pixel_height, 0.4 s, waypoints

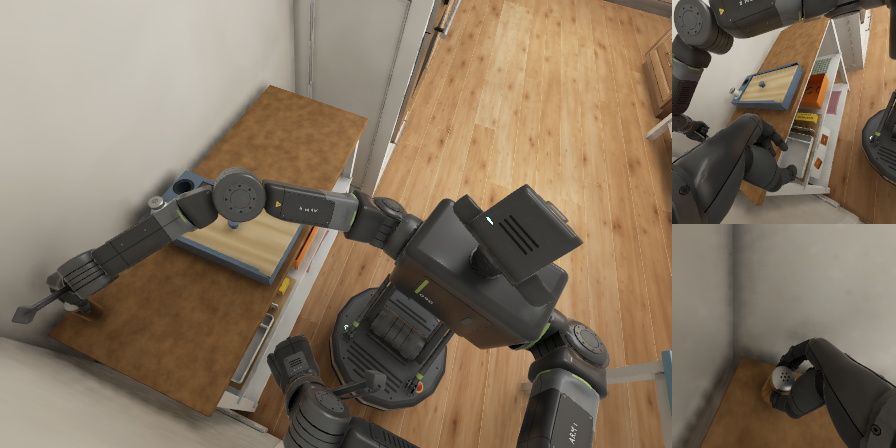R -522 759 224, -14 96 -23, -85 0 53, 32, tips 15 23 124, 24 69 125, 6 70 125, -10 40 61, -21 40 55. L -6 681 94, 1 100 0, 40 0 -92, 13, tips 15 -27 124, 15 -67 126, 7 -44 75, -10 -40 66, -22 -39 59. Base. Camera 834, 8 85 53, 100 -9 0

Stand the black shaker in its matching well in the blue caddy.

R077303081501500500485t502525493i499487497m500488497r500501496l500500497 L300362154500500500499i500501499m500500500r500499499l501500500 B500500500
